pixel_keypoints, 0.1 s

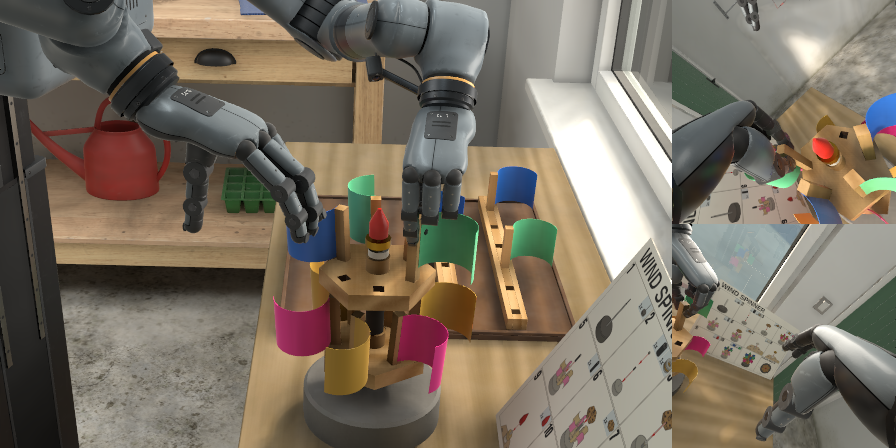R -78 -6 937, 19 90 40, 94 -4 -35, 96, tips 17 -13 122, 29 106 123, 6 107 125, -18 107 121. L 94 6 1149, -2 91 42, 16 -41 90, 0, tips 17 -35 123, 24 -56 125, 6 -45 63, -14 -43 56. Base. Camera 812, 2 -88 -47

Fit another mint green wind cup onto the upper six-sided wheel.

R384302500t500500500i500500500m500500500r500500500 L588360501582505501582516501t504482493i499518492m500500500r500500500 B500500500
